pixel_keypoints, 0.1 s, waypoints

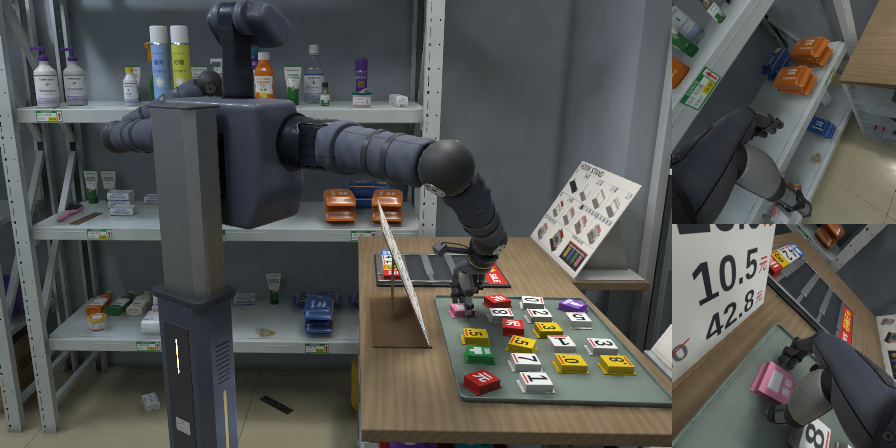R 299 191 1395, 1 97 26, -9 -26 96, 56, tips 15 11 124, 24 82 125, 6 82 126, -10 40 66, -21 39 60. L -287 -234 1820, 0 97 26, -58 21 -79, 96, tips 15 12 123, 21 -106 124, 4 -106 125, -12 -107 122, -28 -104 102. Base. Camera 571, 0 -97 -26

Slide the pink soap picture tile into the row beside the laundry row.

R628547500629628503621611498t500505500i500496500m500495500r500500500l500500500 L404326500 B500500500
